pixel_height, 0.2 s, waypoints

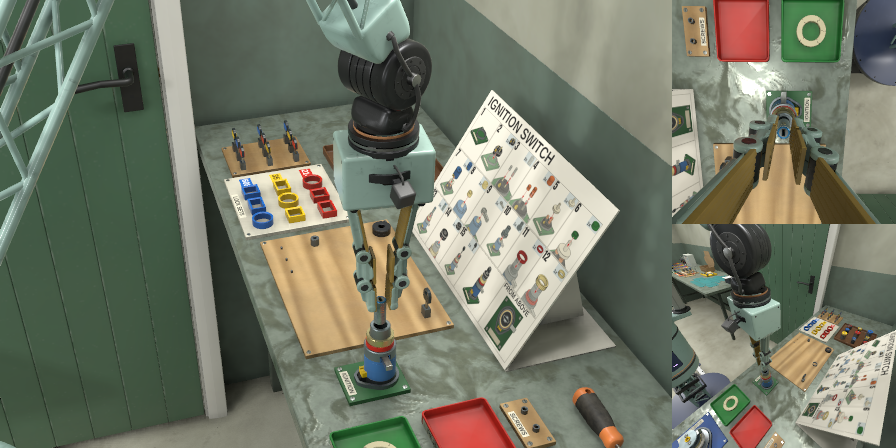R 51 772 996, 0 100 0, -99 0 -16, 17. Base. Camera 938, -1 55 83, 100 2 0

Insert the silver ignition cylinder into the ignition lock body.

R381294161500501500498
